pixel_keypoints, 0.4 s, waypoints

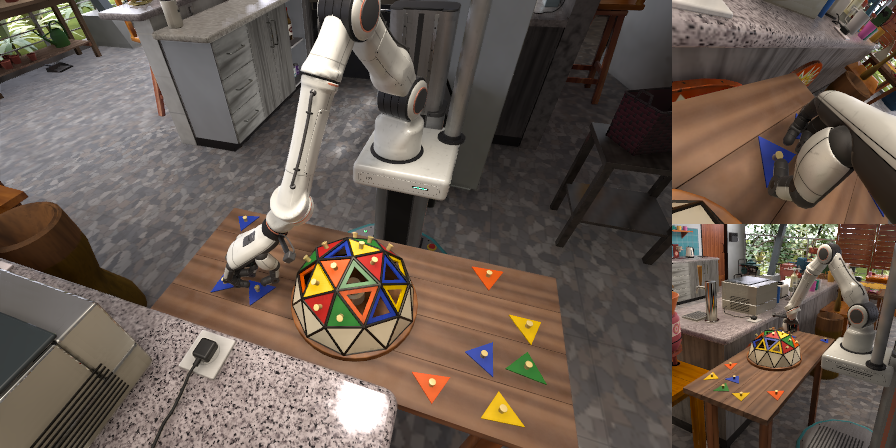R -221 170 932, 4 72 69, -99 10 -5, 13, tips 24 42 155, 24 91 156, 9 61 105, -14 57 94, -30 55 85. Base. Camera 789, -4 -71 -70

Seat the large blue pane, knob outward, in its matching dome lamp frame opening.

R412553513425594511417595512t500505500i500495500m500500500r500501500l500500500 B500500500
